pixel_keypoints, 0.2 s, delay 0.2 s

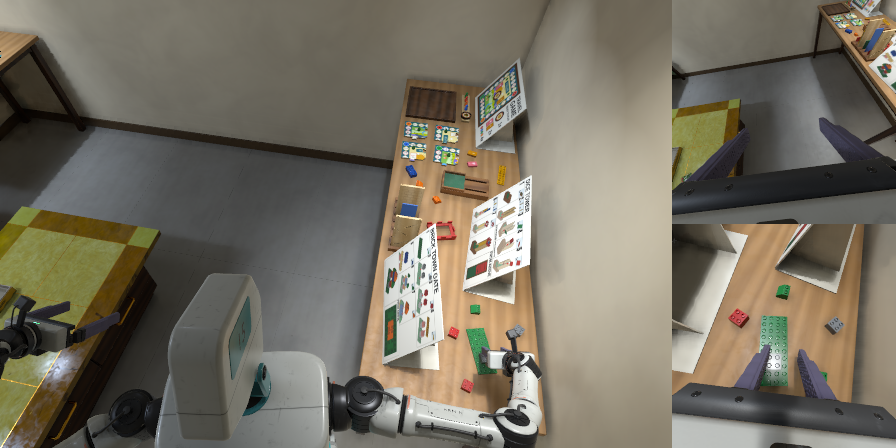R 524 422 1352, 5 12 99, 100 3 -5, 50. L -612 220 1010, 16 -8 98, 97 17 -14, 128. Base. Camera 1391, 0 -61 -80

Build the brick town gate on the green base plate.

R674679511656668512678677501 L213655501 B500500500
